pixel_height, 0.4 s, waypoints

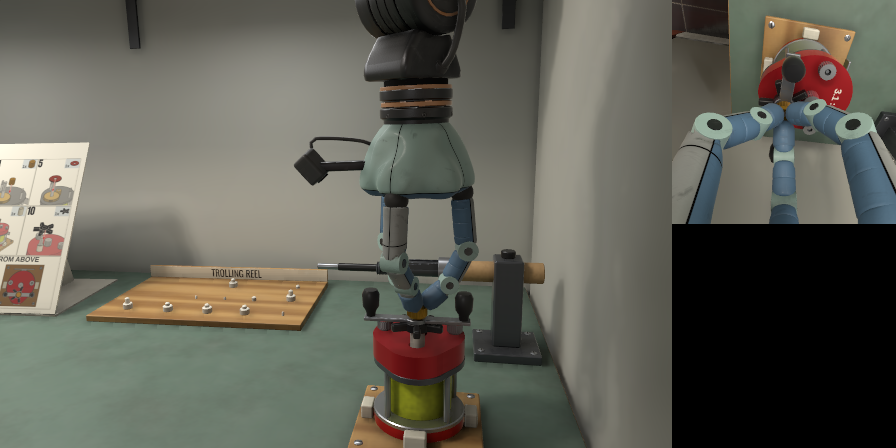R 68 160 471, 1 100 0, 55 -1 84, 4, tips 0 -9 146, 10 5 146, -9 5 146. Base. Camera 309, 0 20 98, 100 3 0

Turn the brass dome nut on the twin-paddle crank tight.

R415297144502599500496t500504499i494497497m507496496 B500500500
